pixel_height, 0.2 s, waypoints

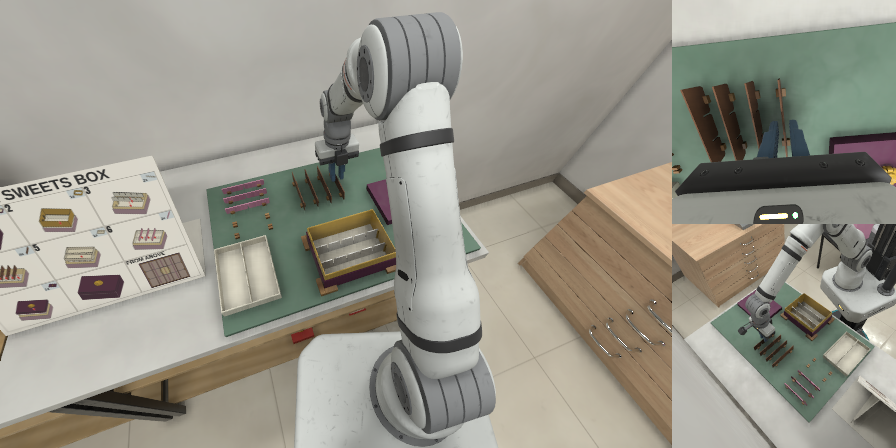R 3 598 621, 0 100 0, 94 0 33, 15. Camera 651, 0 80 59, 100 0 0

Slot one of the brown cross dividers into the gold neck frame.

R336177042
